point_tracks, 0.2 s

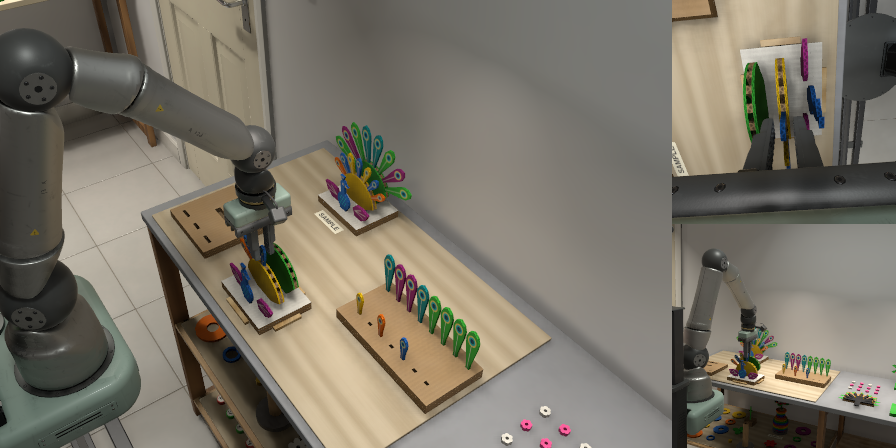R -136 48 1222, 0 76 65, -82 37 -43, 19. Camera 971, 0 -76 -65
0: (256.0, 197.8, 1.144)
1: (270.2, 244.8, 1.231)
2: (252.1, 252.9, 1.214)

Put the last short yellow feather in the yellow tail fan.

0: (255.4, 193.7, 1.138)
1: (269.9, 241.2, 1.225)
2: (251.6, 249.3, 1.208)
